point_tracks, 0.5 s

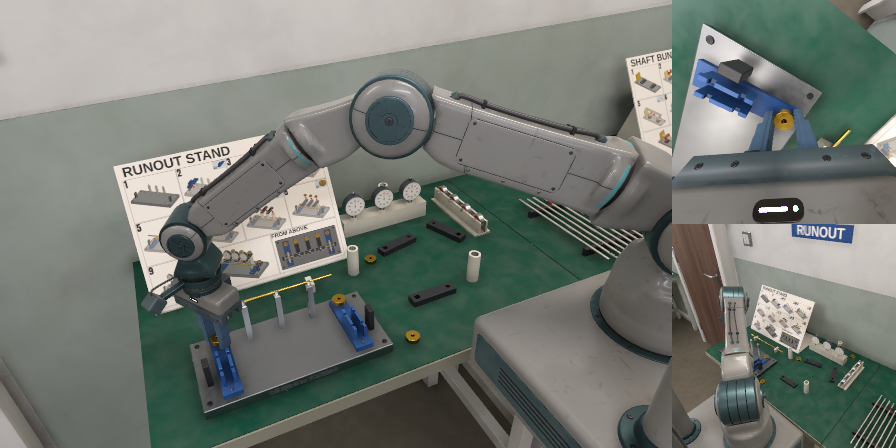R -207 198 859, 6 83 55, -83 -26 49, 25. Base. Camera 668, -6 -83 -55
0: (202.1, 283.5, 0.793)
1: (225.6, 341.1, 0.848)
2: (207.2, 331.6, 0.870)
base: (0.000, 0.000, 0.000)

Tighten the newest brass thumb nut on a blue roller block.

0: (200.4, 284.1, 0.791)
1: (210.9, 350.2, 0.832)
2: (217.9, 324.7, 0.882)
